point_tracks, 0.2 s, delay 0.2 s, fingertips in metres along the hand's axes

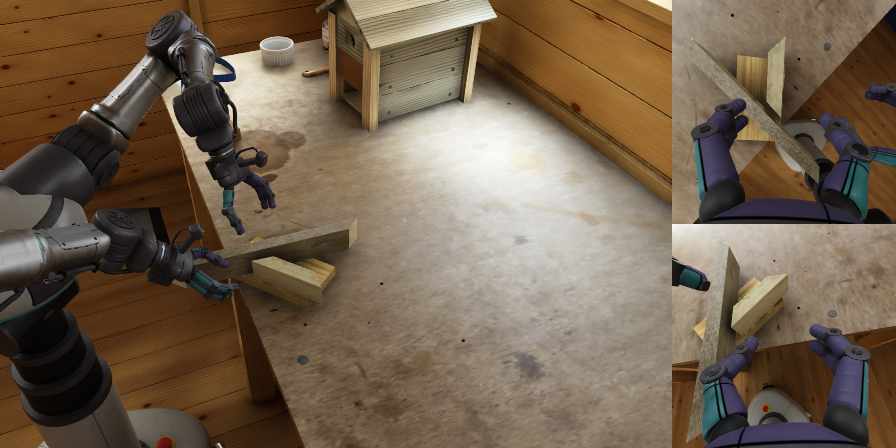R -158 75 871, 75 32 58, 29 64 -71, 42, tips 0 -27 96, 8 26 96, -8 26 97. L -123 -13 914, 37 85 38, -48 53 -70, 60, tips 0 36 96, 8 -36 97, -8 -35 96. Camera 735, -1 -76 -65
0: (146.4, 251.2, 0.801)
1: (221.1, 260.7, 0.893)
2: (228.1, 291.0, 0.849)
3 thumb: (0.000, -0.027, 0.096)
4 index: (0.008, 0.026, 0.096)
5 middle: (-0.008, 0.026, 0.097)
10: (217.1, 142.2, 0.869)
11: (236.8, 228.4, 0.886)
12: (267.9, 200.6, 0.943)
13 thumb: (0.000, 0.036, 0.096)
14 index: (0.008, -0.036, 0.097)
15 middle: (-0.008, -0.035, 0.096)

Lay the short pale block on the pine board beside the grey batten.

done
